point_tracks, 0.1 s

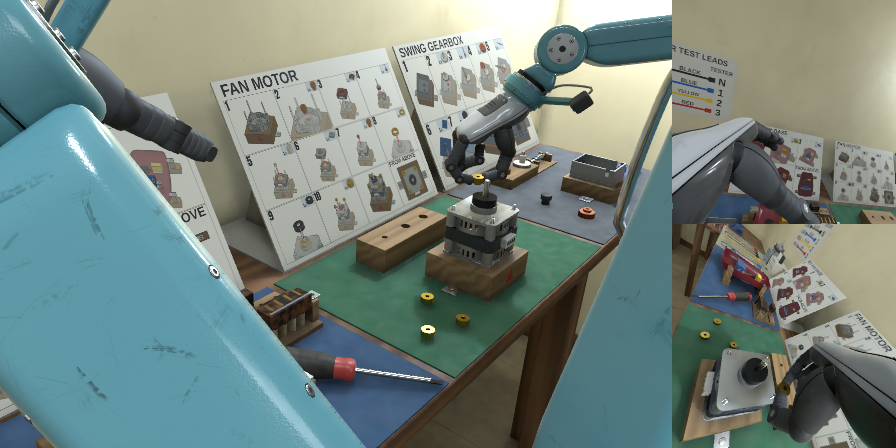R 210 -58 953, -2 90 44, -99 4 -13, 4, tips 18 33 106, 18 59 108, 7 45 63. L -132 -63 382, 32 11 94, 89 32 -33, 96, tips 15 12 123, 21 -106 124, 4 -106 125. Base. Camera 484, 2 -90 -43
0: (484.6, 106.1, 0.901)
1: (482.2, 184.0, 0.955)
2: (466.8, 184.5, 0.952)
3: (0.018, 0.033, 0.106)
4: (0.018, 0.059, 0.108)
5: (0.007, 0.045, 0.063)
10: (-66.4, 43.1, 0.269)
11: (193.8, 145.0, 0.362)
12: (45.1, 93.3, 0.401)
13: (0.015, 0.012, 0.123)
14: (0.021, -0.106, 0.124)
15: (0.004, -0.106, 0.125)
base: (0.000, 0.000, 0.000)

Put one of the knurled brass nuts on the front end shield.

0: (483.7, 112.0, 0.906)
1: (480.9, 189.3, 0.959)
2: (467.7, 189.9, 0.956)
3: (0.018, 0.034, 0.105)
4: (0.019, 0.055, 0.106)
5: (0.007, 0.044, 0.063)
10: (-67.2, 43.3, 0.269)
11: (193.1, 145.3, 0.362)
12: (44.5, 93.6, 0.401)
